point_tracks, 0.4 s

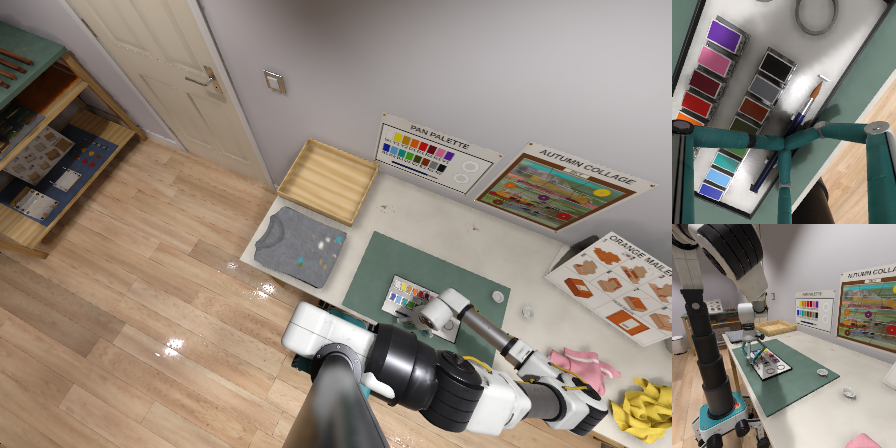R 312 389 1173, 1 36 93, -43 84 -33, 0, tips 0 -5 166, 6 3 164, -5 4 164. Base. Camera 2039, 0 -36 -93
0: (419.5, 316.9, 1.061)
1: (412.5, 316.3, 1.176)
2: (410.8, 321.0, 1.170)
3: (0.000, -0.005, 0.166)
4: (0.006, 0.003, 0.164)
5: (-0.005, 0.004, 0.164)
base: (0.000, 0.000, 0.000)

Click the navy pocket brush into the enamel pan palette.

0: (420.4, 317.1, 1.052)
1: (413.3, 316.6, 1.166)
2: (411.6, 321.3, 1.160)
4: (0.004, 0.003, 0.165)
5: (-0.004, 0.002, 0.165)
